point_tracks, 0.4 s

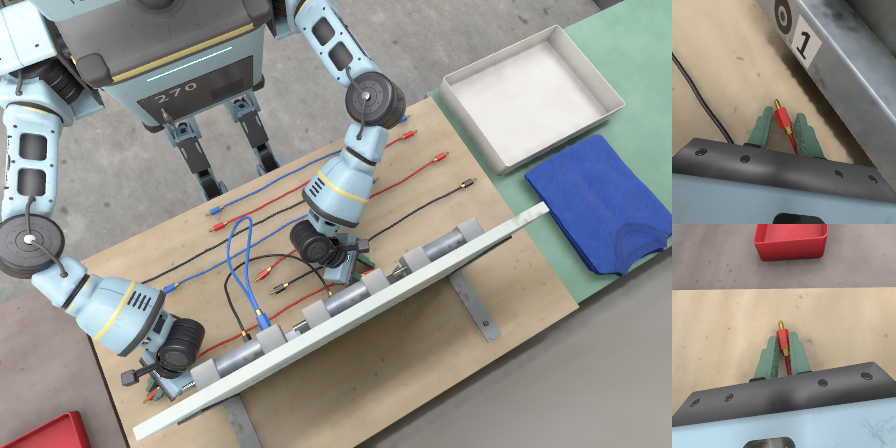R -399 369 908, -50 67 55, -70 -69 20, 15. L 77 118 1002, 63 39 67, -25 92 -30, 31. Base. Camera 1853, 3 -30 -95
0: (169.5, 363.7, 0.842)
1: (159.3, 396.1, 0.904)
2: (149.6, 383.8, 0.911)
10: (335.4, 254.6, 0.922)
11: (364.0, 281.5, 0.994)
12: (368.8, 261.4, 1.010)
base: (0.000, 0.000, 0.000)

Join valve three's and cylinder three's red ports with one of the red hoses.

0: (169.3, 364.2, 0.844)
1: (157.1, 393.7, 0.908)
2: (151.6, 386.7, 0.912)
10: (335.4, 255.0, 0.924)
11: (365.4, 275.7, 1.001)
12: (367.3, 267.7, 1.007)
